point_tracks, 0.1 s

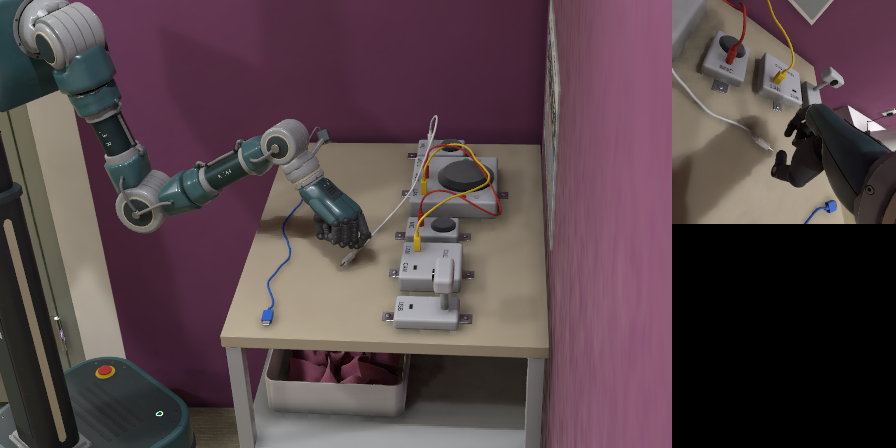R 10 43 2045, 2 88 48, 85 24 -46, 13, tips 17 27 106, 18 67 108, 7 43 74, -10 40 66, -22 39 60. Base. Camera 1981, -6 -84 -54
0: (339.6, 188.1, 1.987)
1: (333.0, 244.4, 2.053)
2: (348.4, 248.9, 2.038)
3: (0.017, 0.027, 0.106)
4: (0.018, 0.067, 0.108)
5: (0.007, 0.043, 0.074)
6: (-0.010, 0.040, 0.066)
7: (-0.022, 0.039, 0.060)
base: (0.000, 0.000, 0.000)

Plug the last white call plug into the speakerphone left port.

0: (339.6, 188.7, 1.988)
1: (333.2, 245.1, 2.053)
2: (348.6, 249.5, 2.038)
5: (0.006, 0.044, 0.074)
6: (-0.010, 0.041, 0.065)
7: (-0.021, 0.039, 0.060)
